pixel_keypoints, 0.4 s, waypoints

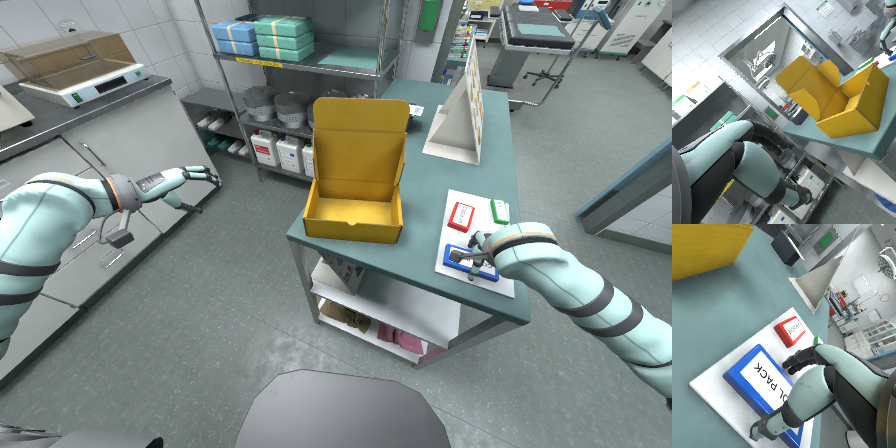R 315 82 517, 9 65 75, 39 -72 57, 76, tips 13 -5 104, 18 83 105, 3 84 105. L -276 -59 478, 35 24 91, -57 82 -1, 56, tips 13 -5 105, 18 -73 105, 3 -73 105. Base. Camera 1344, -2 -62 -78

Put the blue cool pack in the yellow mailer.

R656504506633576511634531500t500506500i500494500m500496500 L308419501360481501382434501t500500500i500501500m500501500 B500500500
